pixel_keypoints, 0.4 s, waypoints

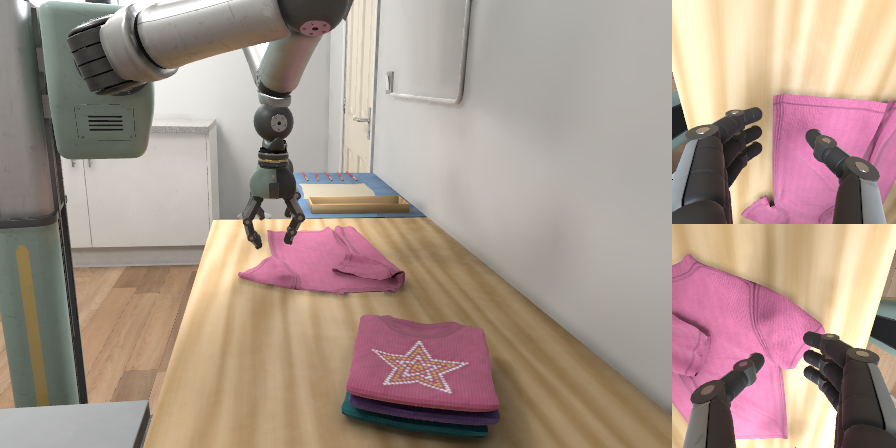R -130 27 1066, -4 96 27, -98 2 -21, 45, tips 0 -32 145, 23 30 147, 0 30 147, -23 30 147. L -157 -32 1334, -4 96 26, 99 0 16, 50, tips 0 35 145, 23 -33 147, 0 -33 147, -23 -33 147. Base. Camera 398, 3 -96 -27

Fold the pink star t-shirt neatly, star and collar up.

R415452499429537498400538499t500501500i500500500m500499500r500499500 L439412501453481501422481500t500499500i500500500m500500501r500501500 B500500500
